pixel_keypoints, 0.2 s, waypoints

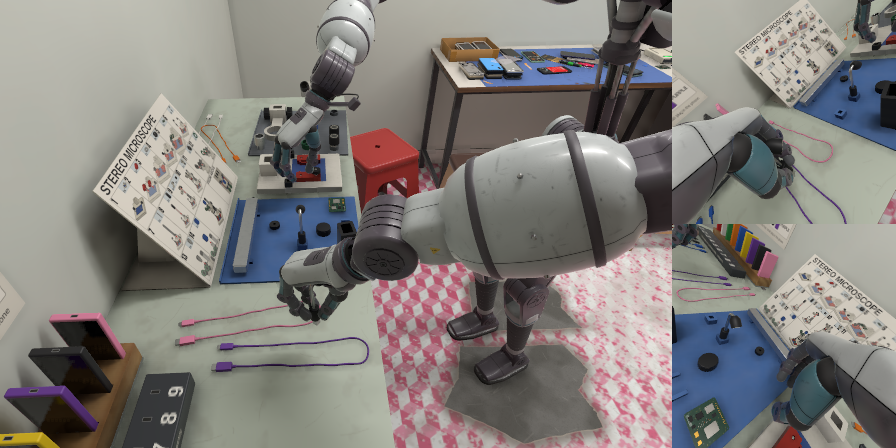R -95 -139 1051, 1 75 66, -86 34 -38, 33, tips 21 31 153, 34 84 154, 9 84 154. L -35 146 698, 0 76 65, 94 22 -26, 4, tips 22 -44 152, 34 -67 154, 9 -71 153. Base. Camera 1478, -1 -76 -65

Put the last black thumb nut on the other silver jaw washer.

R455362489466420490452430488t500500500i500500500m500500500 L476552500485627501474623499t504475490i496513494m499512494 B500500500
